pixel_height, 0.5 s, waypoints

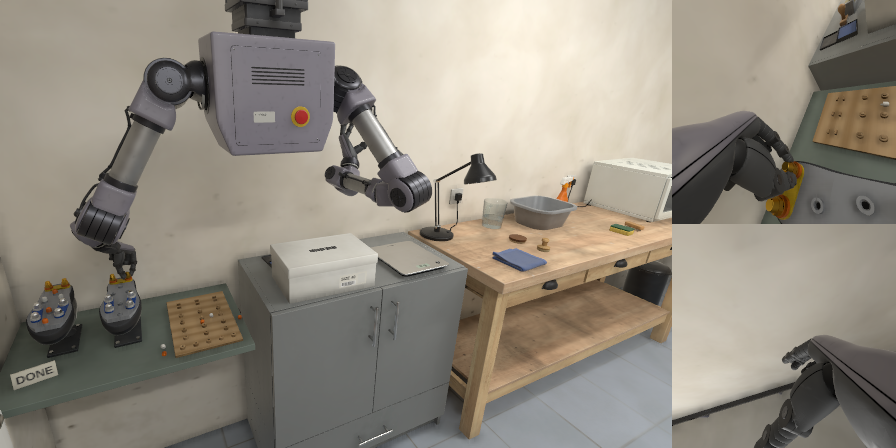R 103 149 1405, 64 -68 35, -73 -41 55, 96, tips 15 -12 123, 26 105 124, 5 106 125, -16 106 122, -40 102 103. L -686 623 1162, -2 100 -1, -23 -1 -97, 3, tips 14 -34 124, 21 -58 126, 5 -45 62, -12 -43 55, -28 -40 51. Base. Camera 813, 1 34 94, 100 -3 0

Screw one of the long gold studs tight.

R363128664 L127272190500621499497t502485495i499514495m500501501r500501501l500500500 B500500500
